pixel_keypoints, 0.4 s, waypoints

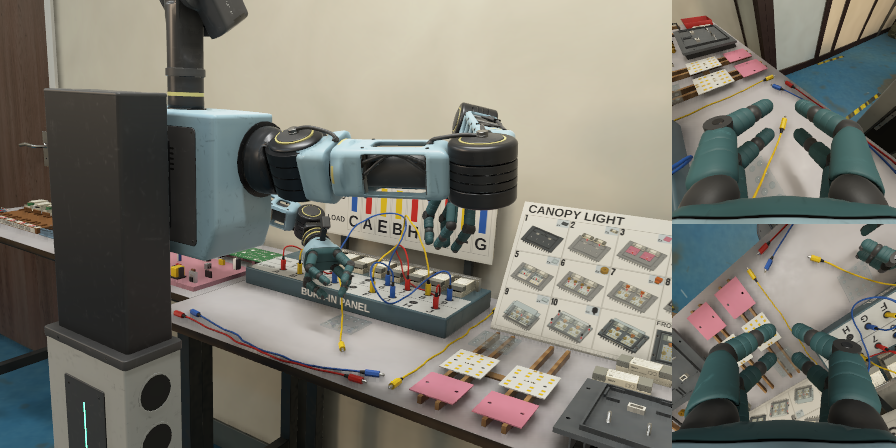R 198 32 1137, -23 96 14, -34 -22 92, 15, tips 19 -16 131, 19 16 131, -19 17 131, -19 -16 131. L -5 126 1250, 25 58 -77, -96 4 -29, 22, tips 19 19 131, 19 -19 131, -19 -19 131, -19 19 131. Base. Camera 504, 3 -98 -22

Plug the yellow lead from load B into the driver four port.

R621430501610529498599520503t500500500i500500500m500500500r500499500 L483615488497663481512660484r500500500 B500500500
